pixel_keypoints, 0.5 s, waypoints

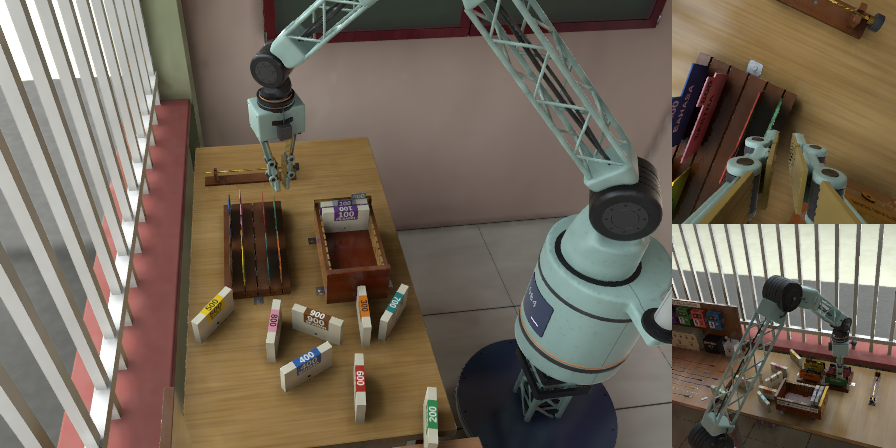R -145 -114 1577, -2 72 69, 91 -27 31, 14. Base. Camera 1156, 2 -72 -69

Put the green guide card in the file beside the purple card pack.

R434382512431437514441436509 B500500500
